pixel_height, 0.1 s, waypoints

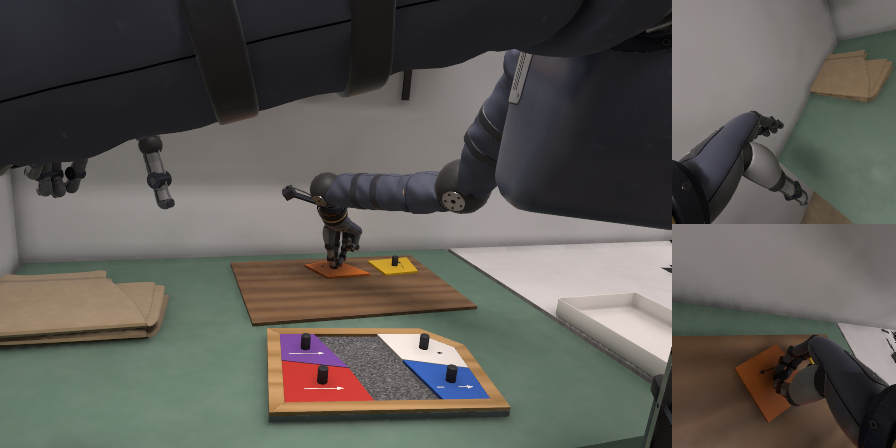R 26 423 1193, 0 100 1, 41 -1 91, 8, tips 15 37 123, 24 60 125, 6 60 125, -10 40 63, -21 39 56. L -218 126 529, 0 100 0, 96 0 -29, 96, tips 15 12 123, 21 -106 124, 4 -106 125, -13 -107 122, -28 -104 102. Base. Camera 456, 2 27 96, 100 -7 0

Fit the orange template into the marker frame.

R334254049499499500492t501509497i499493498m500494498r500500496l500500498 L113188330 B500500500
